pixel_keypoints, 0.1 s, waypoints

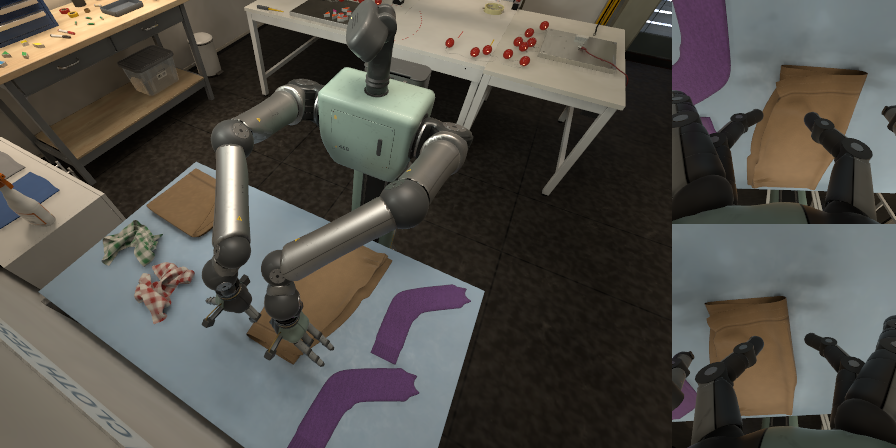R -263 251 900, -1 60 80, -87 -40 28, 48, tips 0 -33 145, 23 103 129, 0 32 147, -23 103 129. L -114 304 858, -1 60 80, -87 -40 29, 48, tips 0 33 145, 23 -101 131, 0 -32 146, -23 -103 129. Base. Camera 1824, 0 -60 -80

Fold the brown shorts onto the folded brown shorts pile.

R401614541418646538403632535t500500500i500500500m500500499r500500499 L454651542450666536467682540t500500500i500498498m500500500r500500500 B501500499
